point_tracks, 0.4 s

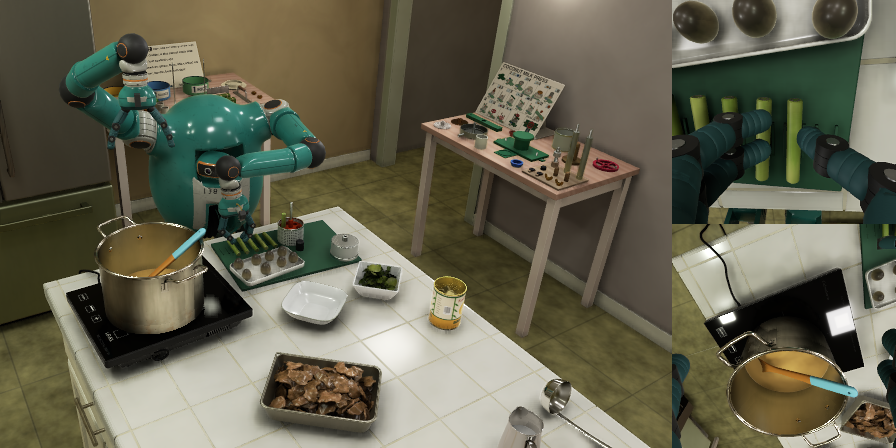R -499 -210 1704, -3 92 40, 96 -9 27, 126, tips 0 -75 146, 12 74 147, -12 74 147. L -294 42 2000, 5 85 52, -90 26 -35, 17, tips 0 18 146, 12 -16 146, -12 -16 147. Base. Camera 1115, 6 -87 -50
0: (136.1, 94.5, 1.656)
1: (110.4, 142.6, 1.684)
2: (169.5, 139.5, 1.724)
3: (0.000, -0.075, 0.146)
4: (0.012, 0.074, 0.147)
5: (-0.012, 0.074, 0.147)
10: (232.2, 202.3, 1.937)
11: (231.4, 238.5, 1.993)
12: (243.1, 235.2, 2.006)
13: (0.000, 0.018, 0.146)
14: (0.012, -0.016, 0.146)
15: (-0.012, -0.016, 0.147)
base: (0.000, 0.000, 0.000)

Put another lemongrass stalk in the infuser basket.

0: (136.1, 94.6, 1.656)
1: (110.4, 142.7, 1.684)
2: (169.6, 139.5, 1.724)
10: (229.6, 205.2, 1.932)
11: (230.3, 240.7, 1.993)
12: (241.7, 236.7, 2.006)
15: (-0.012, -0.016, 0.146)
